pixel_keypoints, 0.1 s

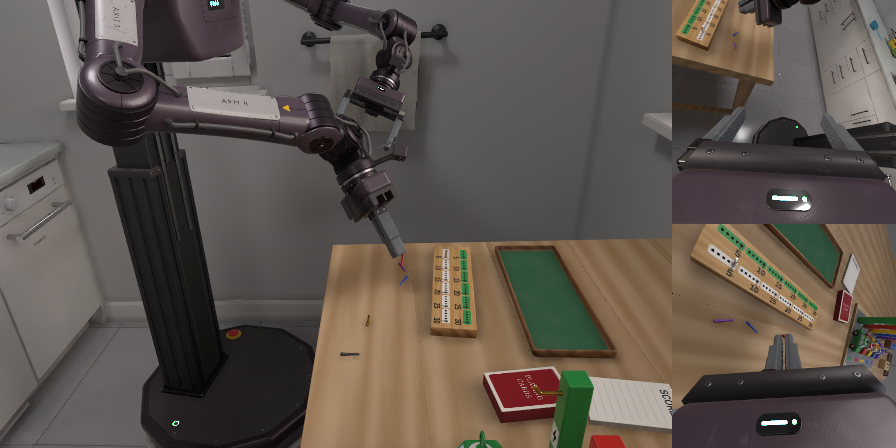R 100 41 848, 46 88 -11, 23 -24 -94, 3. L 58 -195 1120, -37 87 -32, -92 -39 0, 110. Camera 489, -6 -90 -44

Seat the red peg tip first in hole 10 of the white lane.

R539438505574530510575530515 L544300500498347500553382500
